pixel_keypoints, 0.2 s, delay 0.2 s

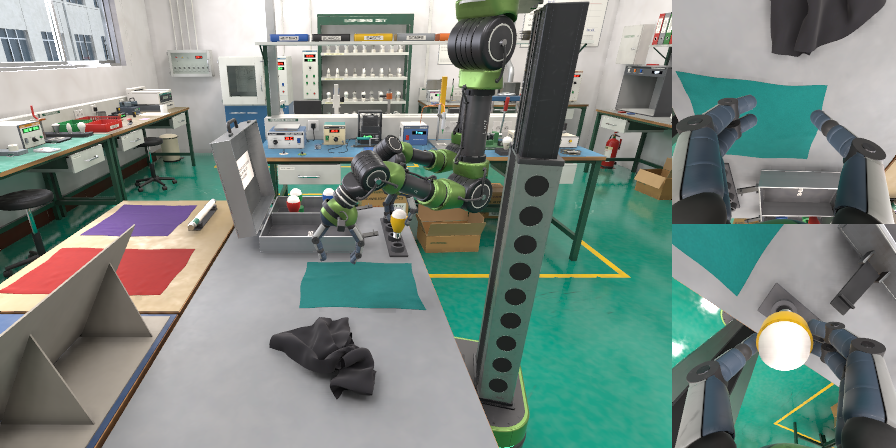R 215 -17 1362, -2 93 36, -68 -27 68, 46, tips 0 -31 145, 12 33 147, -12 30 146. L 6 80 1028, -1 92 39, -100 -2 2, 60, tips 0 39 146, 12 -38 147, -12 -38 147. Base. Camera 634, -1 -92 -39

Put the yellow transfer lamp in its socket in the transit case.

R554397516553452510545446509t500515496i500484497m500489498 L502480500485545500519546500t500501500i500500500m500500500 B500500500
